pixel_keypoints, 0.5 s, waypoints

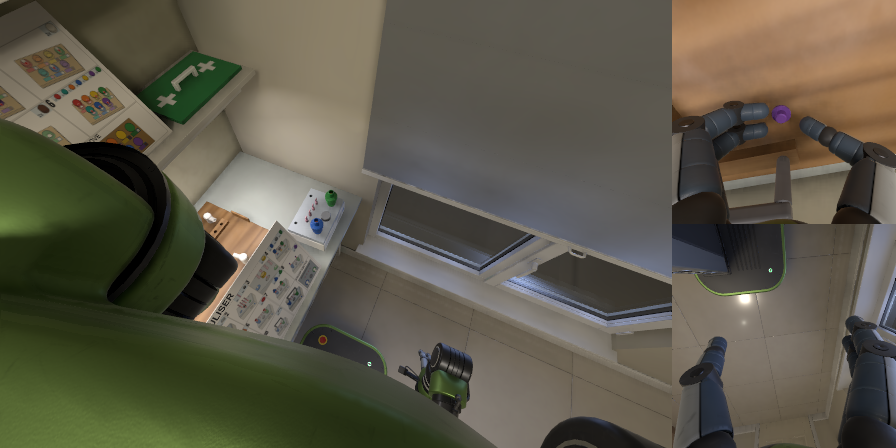R 250 474 791, 5 38 92, 42 -85 33, 126, tips 0 -75 146, 12 74 147, -12 74 147. L -629 200 989, 0 47 88, -72 61 -33, 30, tips 0 24 129, 12 -23 131, -12 -23 131. Base. Head 25 62. Camera 991, 0 -47 -88

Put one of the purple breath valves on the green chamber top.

R591741500 L319564515334583516343573512t500498500i500502500m500502500 B501500500 E500500
